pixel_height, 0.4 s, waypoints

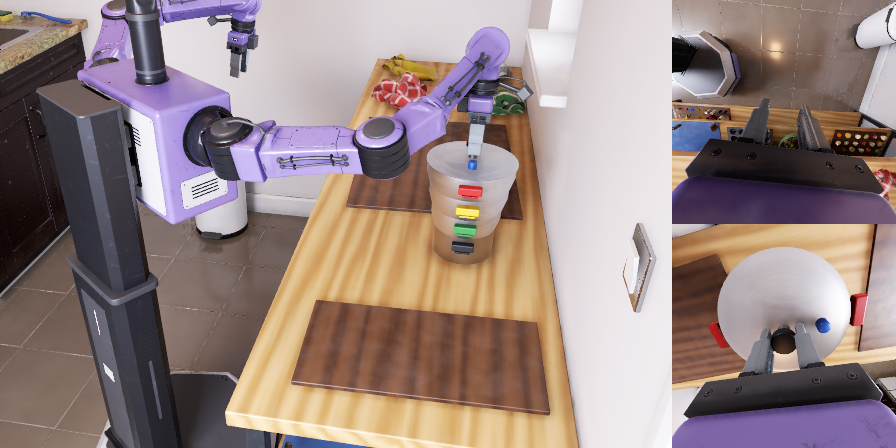R 301 604 1320, -1 100 0, -20 0 -98, 32. L -284 638 1916, -16 98 6, 29 -1 96, 40. Base. Camera 871, 0 52 85, 100 0 0

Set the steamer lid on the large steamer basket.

R474144267499500500516 L237069233500501500500 B500500500
